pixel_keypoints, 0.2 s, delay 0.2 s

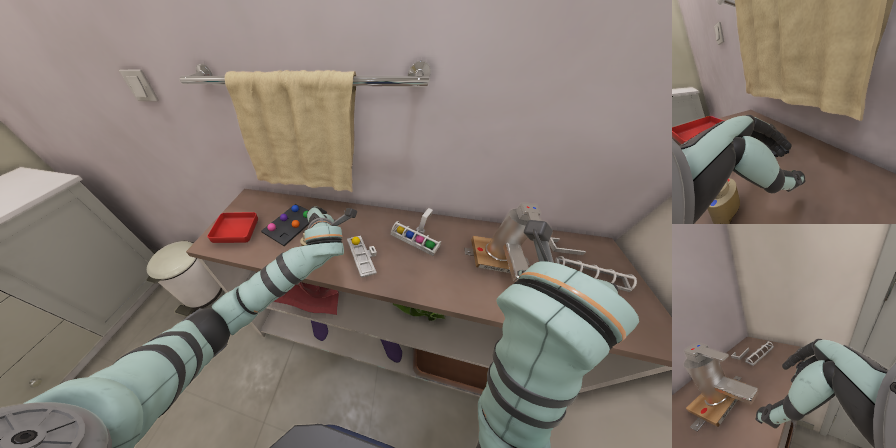R 342 88 358, 23 1 97, 96 17 -23, 40, tips 12 3 105, 13 75 105, 5 36 62. L -21 -19 657, 41 2 91, 77 52 -36, 31, tips 12 -17 105, 18 -61 105, 4 -61 105. Base. Camera 520, -6 -71 -71

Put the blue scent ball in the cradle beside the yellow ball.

R790618499689575501737588498t500500500i500500500m500500500 L445475570473482568462473558t500500500i500501500m500500500 B500500500
